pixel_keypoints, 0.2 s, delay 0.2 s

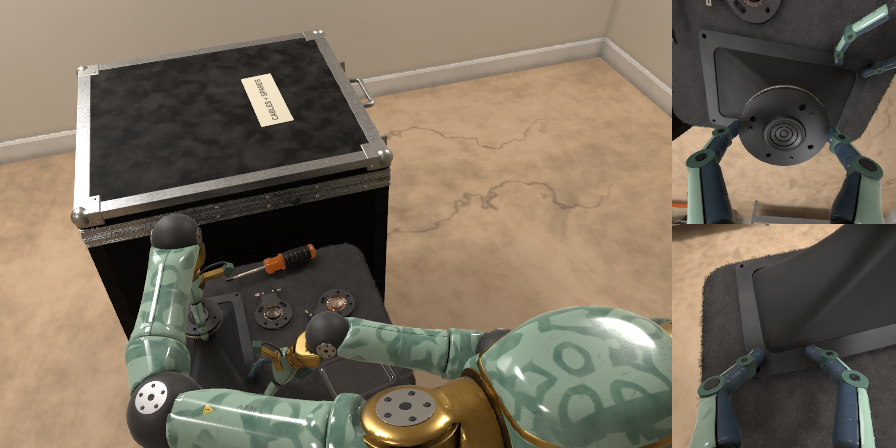R -130 255 985, -69 55 47, -7 -69 72, 32, tips 0 -21 96, 0 22 97. L -212 144 974, 3 72 69, 35 64 -68, 63, tips 0 37 97, 0 -37 97. Camera 1617, -3 -72 -70

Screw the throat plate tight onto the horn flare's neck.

R467691504417759510418728499t500503500i500495500 L349558500365662505361611496t500480499i500532495
